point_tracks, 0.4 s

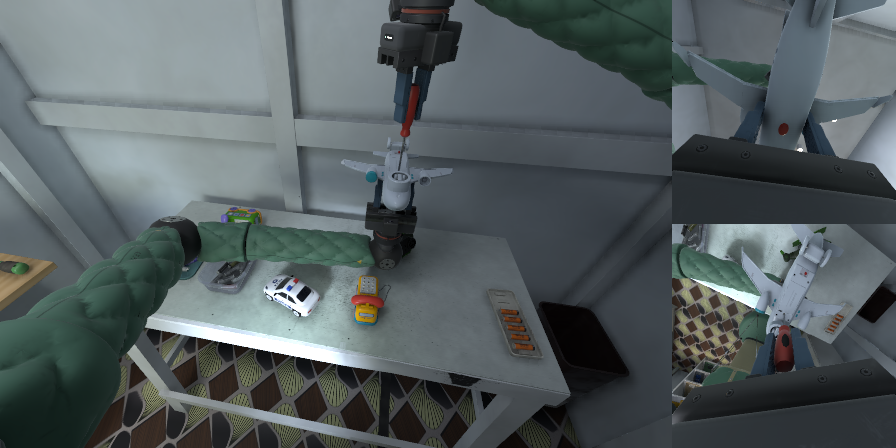R 119 -185 451, 0 76 65, 87 -32 37, 22. L 123 -88 560, -1 -77 -64, -99 -10 13, 51. Base. Head 9 39. Camera 684, 0 -77 -64
0: (422.1, 22.1, 0.373)
1: (397.0, 113.9, 0.443)
2: (416.5, 109.7, 0.459)
10: (388.0, 224.9, 0.636)
11: (377.5, 179.0, 0.564)
12: (412.6, 181.8, 0.555)
base: (0.000, 0.000, 0.000)
head: (0.164, 0.681)

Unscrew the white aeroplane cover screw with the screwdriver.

0: (422.8, 17.8, 0.369)
1: (402.6, 110.0, 0.444)
2: (412.2, 107.9, 0.451)
10: (388.1, 224.2, 0.634)
11: (380.1, 178.1, 0.561)
12: (410.4, 180.5, 0.554)
